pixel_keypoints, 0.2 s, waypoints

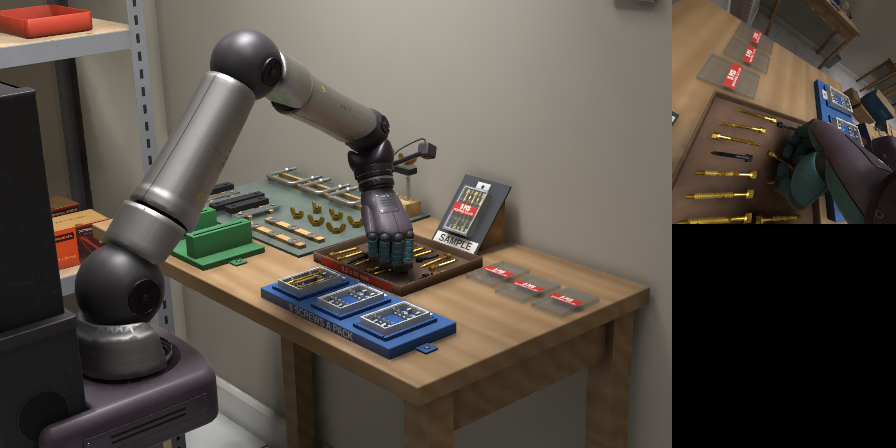R 99 76 1776, 1 90 44, 30 42 -85, 1, tips 17 35 107, 18 59 108, 6 44 74, -10 40 66, -21 39 60. Base. Camera 653, -4 -95 -32

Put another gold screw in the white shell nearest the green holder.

R560474501555565502562577500t500500500i500500500m500500500r500500500l500500500 B500500500
